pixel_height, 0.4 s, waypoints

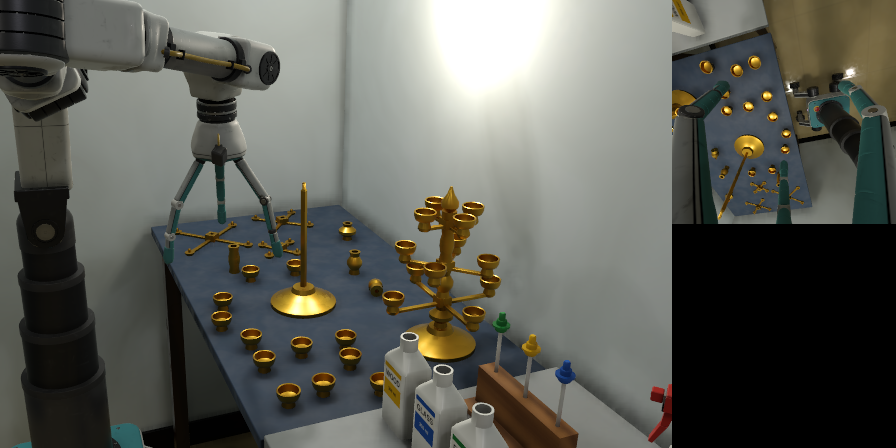R -172 451 1106, 1 100 4, -94 -1 35, 175, tips 0 -96 200, 83 48 200, -83 48 200. Base. Camera 719, 1 35 94, 100 -2 0

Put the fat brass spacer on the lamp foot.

R219243261504503502500
